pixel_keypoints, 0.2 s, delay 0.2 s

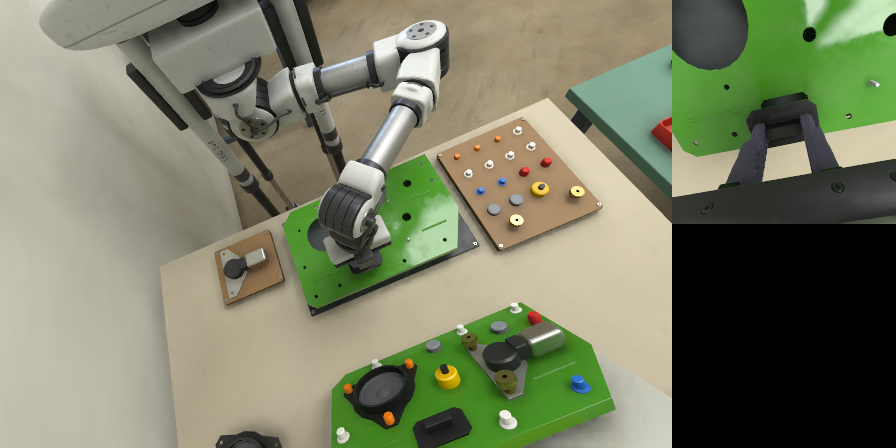R 58 70 645, 20 39 90, 91 -40 -2, 35. Base. Camera 705, -20 -39 -90

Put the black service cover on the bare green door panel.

R520519509518554508538543508 B500500500
